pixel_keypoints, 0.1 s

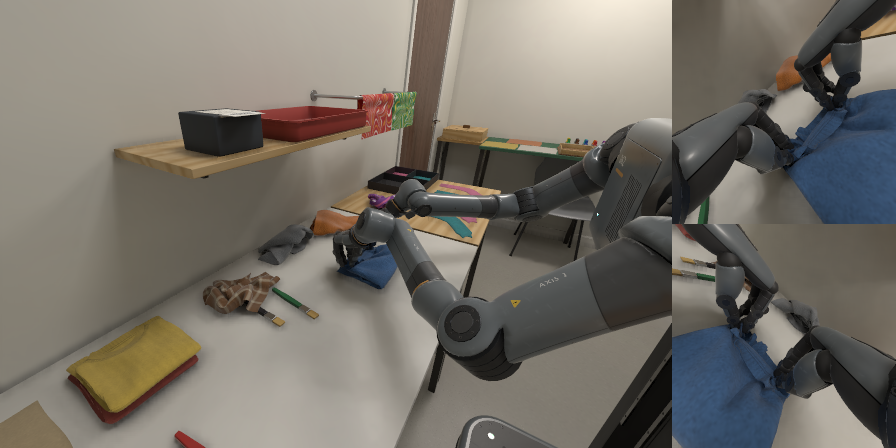R 106 71 988, -14 92 36, -98 -19 10, 0, tips 15 40 123, 24 49 125, 6 55 123, -12 44 118. L 43 109 902, 0 83 56, 59 45 -67, 0, tips 15 -38 124, 24 -53 126, 6 -56 125, -13 -48 121. Base. Camera 1317, 2 -90 -43

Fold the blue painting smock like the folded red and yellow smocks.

R534478507534530500528530501t509540476i498475486m500490495r500500500 L509502509515555500511551501t508457475i498528486m500514493r500499500 B500500500
